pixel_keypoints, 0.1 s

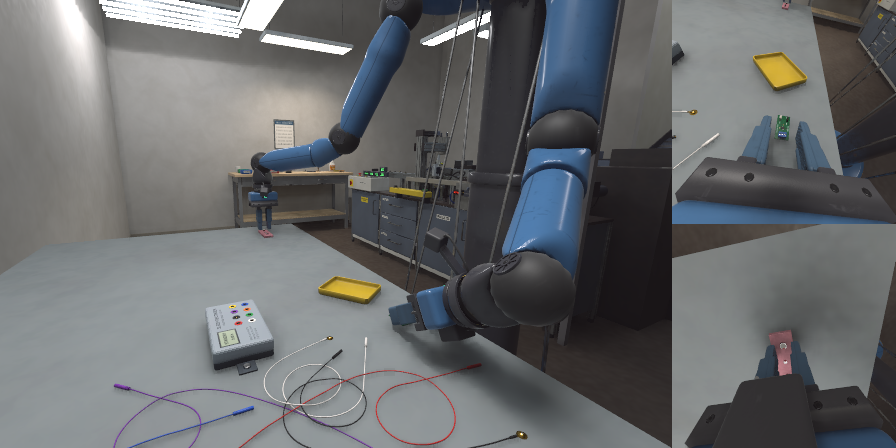R -260 6 1158, 0 98 20, 90 -9 43, 21. L 118 145 522, -38 35 86, 90 -8 43, 36. Base. Camera 271, 1 -98 -20

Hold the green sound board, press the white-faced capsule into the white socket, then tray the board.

R426454501422504501433502501 L622619502584628501557639501 B500500500
